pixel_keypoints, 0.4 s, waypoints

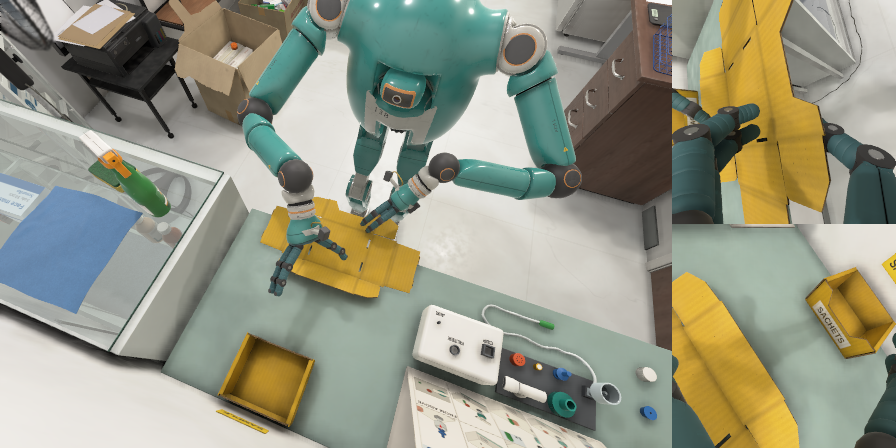R -53 123 732, 14 96 25, -73 27 -63, 126, tips 0 -102 125, 12 100 130, -12 100 130. L 99 -3 870, -68 56 47, 44 -20 88, 47, tips 0 33 146, 12 -32 147, -12 -32 147. Base. Camera 1651, 1 -44 -90

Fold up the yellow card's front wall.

R480501568508559550458584577t500500499i500502498m500502498 L569458501539493501530500501t500500500i500500500m500500500
